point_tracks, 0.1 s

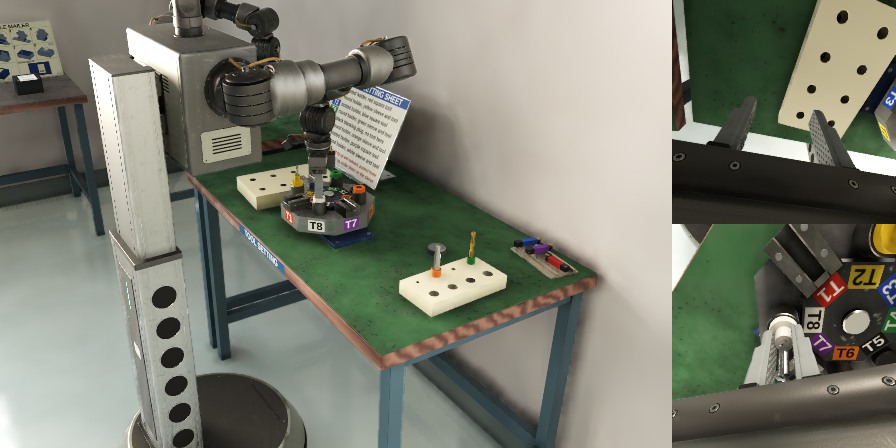R -46 -89 1853, 1 89 45, 2 -45 89, 18. L -217 -357 2185, 0 90 44, 52 38 -77, 58. Base. Camera 889, 0 -89 -45
0: (317.2, 149.2, 1.800)
1: (317.7, 193.4, 1.837)
2: (318.4, 187.9, 1.870)
10: (265.7, 75.2, 2.131)
11: (272.9, 115.3, 2.155)
12: (262.3, 109.1, 2.215)
base: (0.000, 0.000, 0.000)

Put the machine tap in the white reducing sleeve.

0: (317.2, 149.6, 1.800)
1: (317.6, 194.8, 1.831)
2: (318.5, 187.2, 1.877)
10: (265.8, 75.3, 2.132)
11: (273.0, 115.3, 2.155)
12: (262.3, 109.2, 2.215)
